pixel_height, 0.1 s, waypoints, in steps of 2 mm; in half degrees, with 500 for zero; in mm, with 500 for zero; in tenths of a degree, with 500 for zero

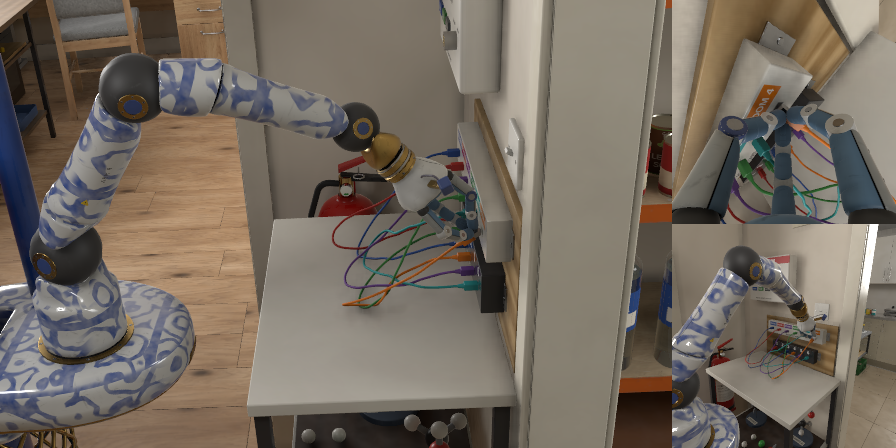R 171 685 1231, 68 73 3, -73 68 -1, 5, tips 0 -6 145, 11 6 145, -11 5 146. Base. Camera 1763, -3 48 88, 100 6 0

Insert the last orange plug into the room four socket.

R467225539500500500495t500503498i494497497m506498497 B500500500
